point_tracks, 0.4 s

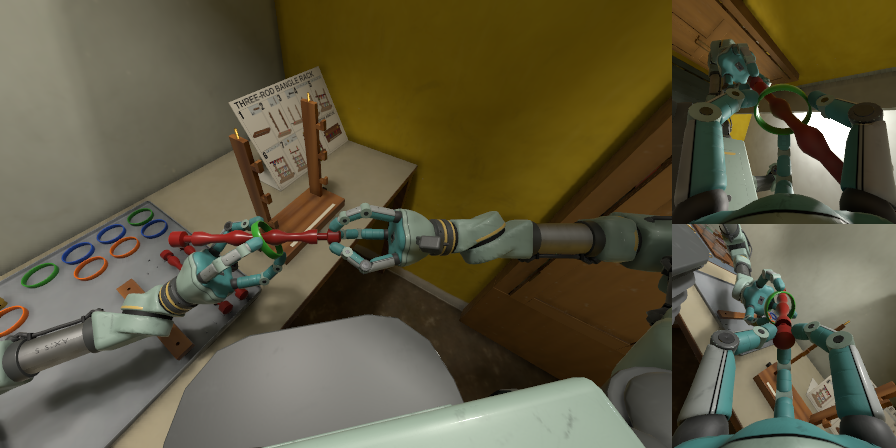R 3 20 390, -100 -1 -4, -1 -89 45, 20, tips 0 -18 146, 15 9 146, -15 9 146. L -119 29 392, 84 -54 -7, -44 -75 49, 63, tips 0 39 147, 35 -20 146, -34 -20 147. Base. Head -10 48. Camera 552, 0 -67 -75
0: (410.3, 236.1, 0.394)
1: (337.0, 247.0, 0.381)
2: (336.8, 224.4, 0.399)
3: (0.000, -0.018, 0.146)
4: (0.015, 0.009, 0.146)
5: (-0.015, 0.009, 0.146)
10: (202.6, 279.3, 0.401)
11: (254.8, 221.8, 0.413)
12: (269.8, 262.2, 0.372)
13: (0.000, 0.039, 0.147)
14: (0.035, -0.020, 0.146)
15: (-0.034, -0.020, 0.147)
base: (0.000, 0.000, 0.000)
head: (-0.175, 0.838)

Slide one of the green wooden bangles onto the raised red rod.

0: (410.5, 236.0, 0.394)
1: (337.1, 242.5, 0.384)
2: (337.0, 228.5, 0.395)
3: (0.000, -0.002, 0.138)
4: (-0.005, -0.003, 0.134)
5: (0.005, -0.003, 0.132)
10: (233.4, 267.8, 0.420)
11: (291.5, 226.1, 0.419)
12: (297.9, 261.4, 0.384)
13: (0.000, 0.030, 0.145)
14: (0.024, -0.013, 0.144)
15: (-0.023, -0.013, 0.144)
